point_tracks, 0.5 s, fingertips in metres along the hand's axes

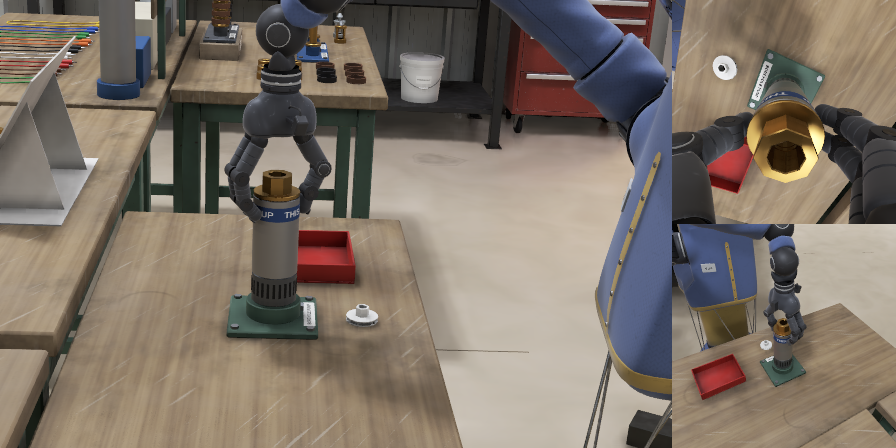R -89 -32 1710, -4 94 33, -93 9 -37, 61, tips 0 -42 176, 15 41 178, -15 42 178. Camera 750, 5 -94 -34
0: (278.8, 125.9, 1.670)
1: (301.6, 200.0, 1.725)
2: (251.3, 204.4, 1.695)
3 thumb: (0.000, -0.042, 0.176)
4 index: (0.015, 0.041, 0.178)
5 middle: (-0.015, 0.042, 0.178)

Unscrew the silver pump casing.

0: (278.5, 125.8, 1.670)
1: (281.7, 195.5, 1.742)
2: (270.4, 208.7, 1.680)
3 thumb: (0.000, -0.009, 0.165)
4 index: (0.015, 0.013, 0.171)
5 middle: (-0.015, 0.013, 0.171)
